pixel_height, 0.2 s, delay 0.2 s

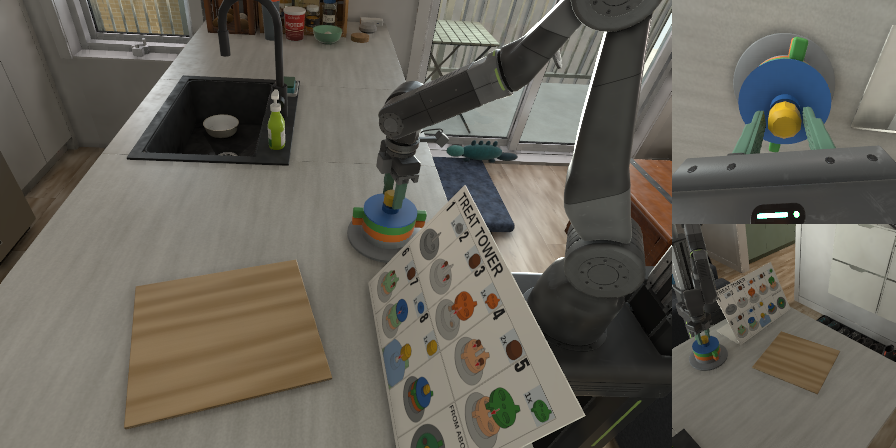R 160 575 778, 0 100 0, 29 0 -96, 45. Base. Camera 697, 3 65 76, 100 -5 0

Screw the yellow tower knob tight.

R392195122500397500500 B500500500
